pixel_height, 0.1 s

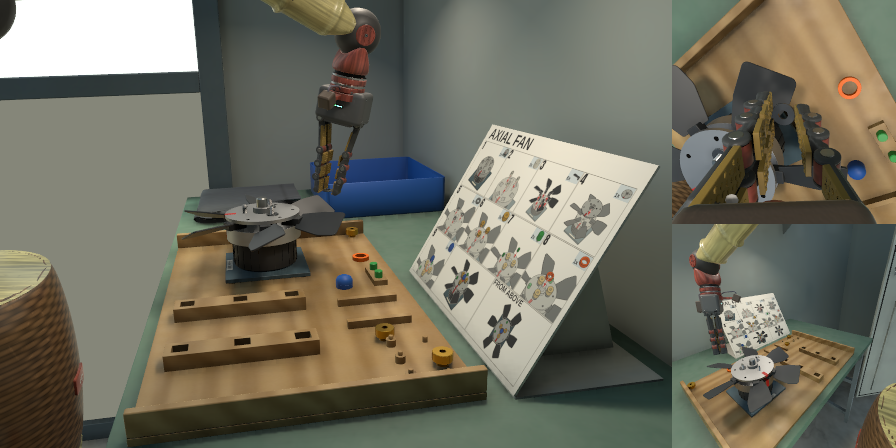R -19 230 1090, -21 97 9, 90 22 -38, 20. Base. Camera 387, -1 28 96, 100 3 0

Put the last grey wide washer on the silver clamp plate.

R304176173499524500499 B500500500
